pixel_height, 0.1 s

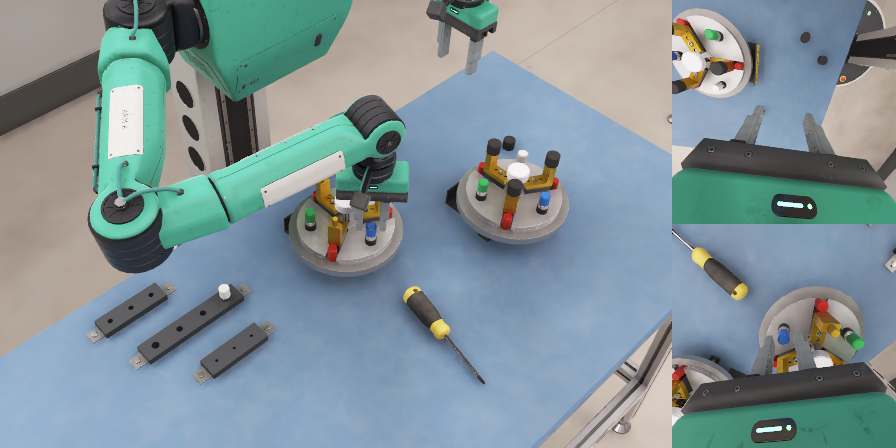R 53 991 885, 1 100 0, -100 1 7, 28. L 209 869 1163, -1 100 -1, -66 0 75, 56. Base. Camera 1116, 0 75 66, 100 0 0

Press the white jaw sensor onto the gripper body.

R366208162 L456057246 B500500500
